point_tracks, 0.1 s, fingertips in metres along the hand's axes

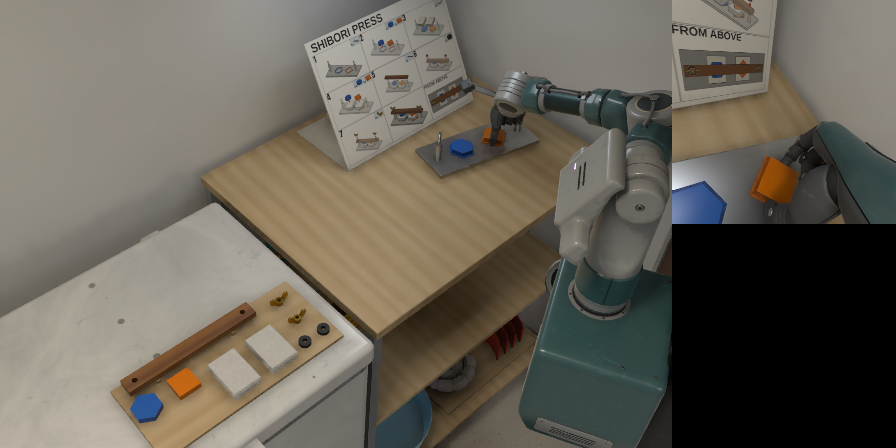R 375 -215 1852, -8 69 72, 30 -67 68, 26, tips 15 18 124, 15 74 125, 6 45 63, -10 43 56, -22 41 51. Base. Camera 1179, 0 -71 -70
0: (506.2, 90.8, 1.766)
1: (492.3, 137.9, 1.837)
2: (495.5, 126.3, 1.868)
3 thumb: (0.015, 0.018, 0.124)
4 index: (0.015, 0.074, 0.125)
5 middle: (0.006, 0.045, 0.063)
6 ring: (-0.010, 0.043, 0.056)
7 little: (-0.022, 0.041, 0.051)
base: (0.000, 0.000, 0.000)

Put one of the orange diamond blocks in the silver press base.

0: (506.2, 91.0, 1.767)
1: (492.3, 138.3, 1.837)
2: (495.6, 126.4, 1.869)
3 thumb: (0.015, 0.017, 0.124)
4 index: (0.015, 0.076, 0.125)
7 little: (-0.021, 0.041, 0.051)
